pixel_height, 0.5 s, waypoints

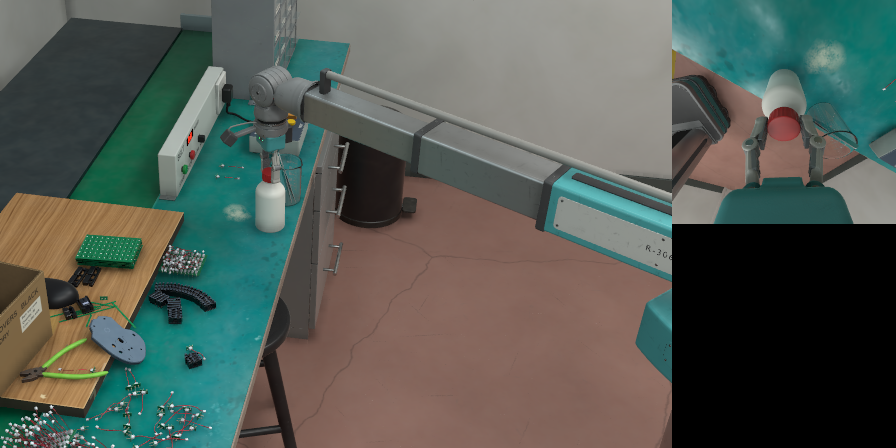R -87 1026 1750, 0 100 0, -49 0 87, 34. Camera 1156, 3 55 84, 100 -5 0

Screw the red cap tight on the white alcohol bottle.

R269173129500509500467
